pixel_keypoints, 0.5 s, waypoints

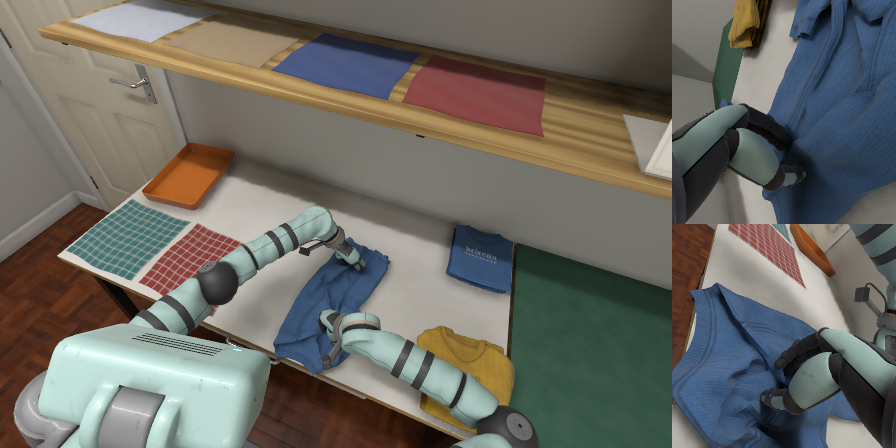R -18 274 850, -5 67 74, -50 -66 56, 30, tips 13 17 105, 18 59 106, 4 61 105. L 41 117 1006, 8 40 91, -85 -46 28, 31, tips 13 -18 104, 18 -61 105, 4 -62 105. Base. Camera 1641, 5 -67 -74

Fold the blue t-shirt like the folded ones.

R500642481503690480491660485t500500500i500502500m500501500 L519543490515557490526568493t500500500i500500500m500500500
